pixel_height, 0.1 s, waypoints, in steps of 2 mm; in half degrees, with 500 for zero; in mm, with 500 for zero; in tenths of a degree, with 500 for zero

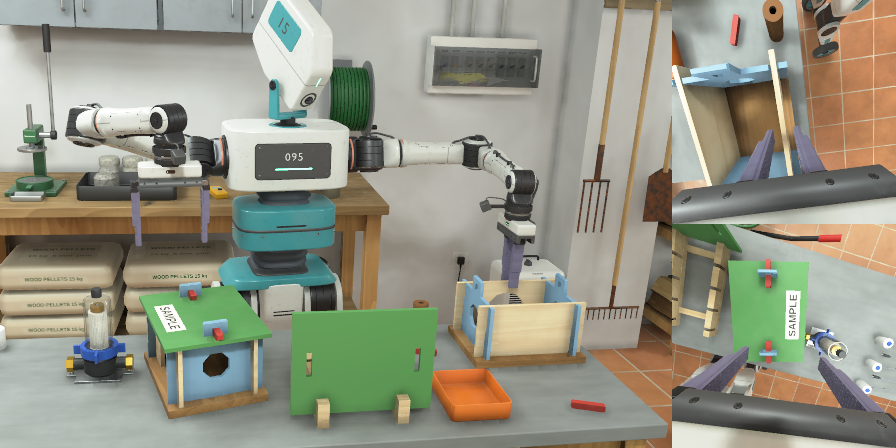R -339 481 1498, 0 100 0, -96 0 -29, 128. L 472 642 1745, -1 100 -1, -17 1 99, 36. Base. Camera 1592, 1 28 96, 100 -4 0

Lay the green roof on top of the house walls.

R171237556 L510265500500500500501 B500500500
